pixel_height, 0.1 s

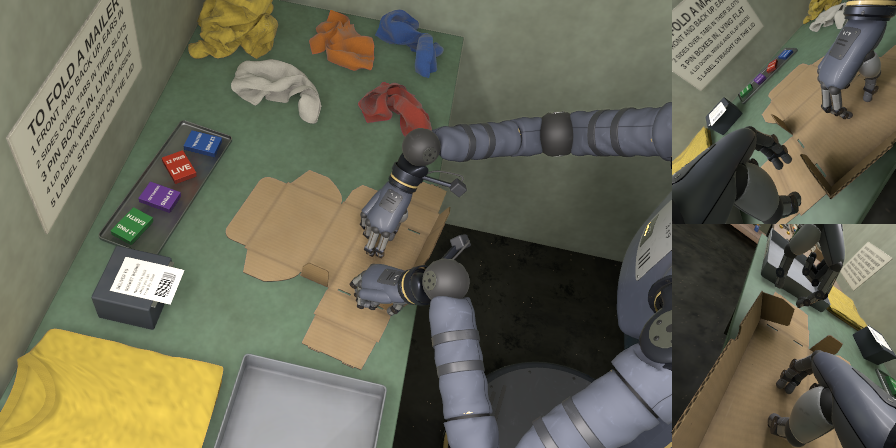R 192 1229 872, 0 100 2, -58 1 -81, 33, tips 15 23 124, 23 70 125, 6 72 125, -10 40 65, -22 39 59. L 167 1168 697, 0 100 2, 84 1 -54, 37, tips 15 -20 124, 24 -72 125, 6 -72 125, -10 -41 66, -22 -40 59. Base. Camera 1246, 6 80 60, 100 -7 0

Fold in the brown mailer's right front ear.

R384245001502500498501t500499500i500501501m500499500r500500500l500500500 L375297086499507500499t500499500i500500501m500500500r500500500l500500500 B500500500
